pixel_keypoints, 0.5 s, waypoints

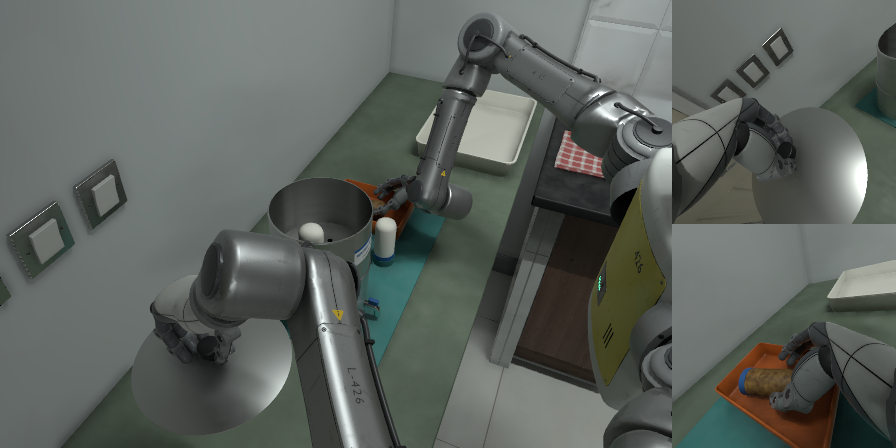R 109 -56 1374, -76 37 53, 20 -65 74, 54, tips 13 16 134, 26 86 136, 7 86 135, -11 44 71. L -160 153 675, -1 76 65, 83 37 -42, 22, tips 15 -30 134, 25 -68 135, 7 -68 136, -11 -63 131. Base. Camera 1775, 1 -76 -65

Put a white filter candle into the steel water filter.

R577383415549452430541414427t500499500i500501500m500501500r500500500 L358580498382687503365672494t498482494i498511496m500507497r500499500 B500500500
